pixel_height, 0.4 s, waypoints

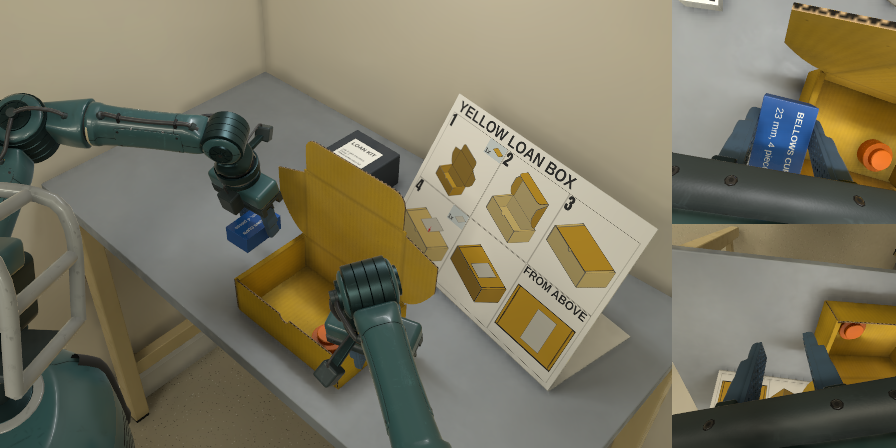R 57 834 641, 10 97 23, -90 -1 43, 40. L -127 876 972, 16 97 20, 78 0 -63, 48. Base. Camera 1006, 0 67 74, 100 0 0

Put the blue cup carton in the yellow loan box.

R377364173500500500500 L295251116500511500490 B500500500
